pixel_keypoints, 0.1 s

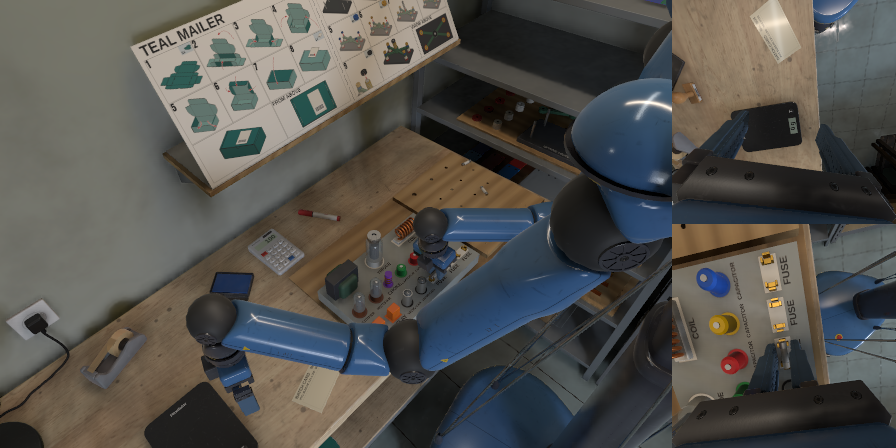R 261 119 1223, 24 53 81, 69 50 -52, 20. L -174 296 884, 7 68 73, 40 65 -65, 94. Base. Camera 1880, -7 -68 -73

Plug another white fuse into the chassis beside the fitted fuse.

R597523495 L392688500 B500500500
